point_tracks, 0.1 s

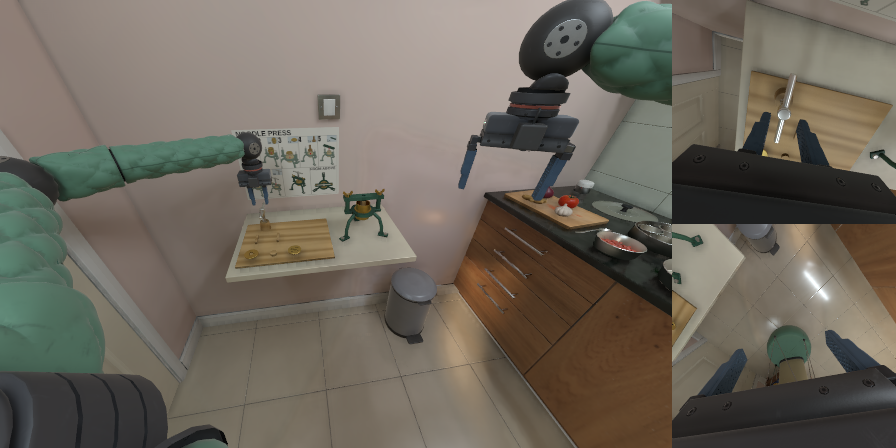R 302 -69 415, 0 84 55, 91 22 -34, 110. L -294 -88 870, 0 83 55, 99 -9 13, 37. Camera 533, 0 -83 -55
0: (528.8, 114.3, 0.349)
1: (459.4, 180.3, 0.437)
2: (541.2, 191.9, 0.392)
10: (252.8, 170.6, 0.803)
11: (266.8, 199.7, 0.874)
12: (251.5, 200.9, 0.866)

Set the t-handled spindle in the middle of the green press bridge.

0: (528.5, 114.2, 0.349)
1: (459.1, 180.2, 0.437)
2: (540.9, 191.8, 0.392)
10: (252.9, 172.5, 0.807)
11: (266.9, 201.4, 0.877)
12: (251.7, 202.6, 0.870)
